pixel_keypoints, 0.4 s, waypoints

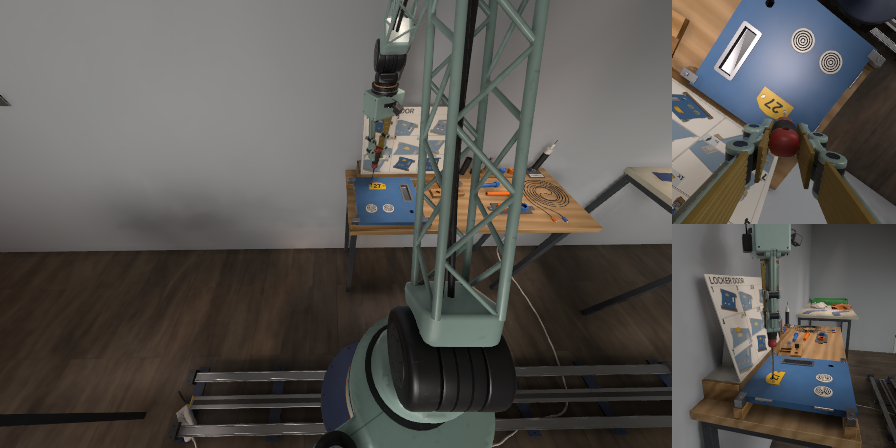R 170 -299 946, 2 64 77, -87 39 -30, 31. Base. Camera 774, 0 -64 -77

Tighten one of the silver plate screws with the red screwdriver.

R543352499541389503538397496 B500499500
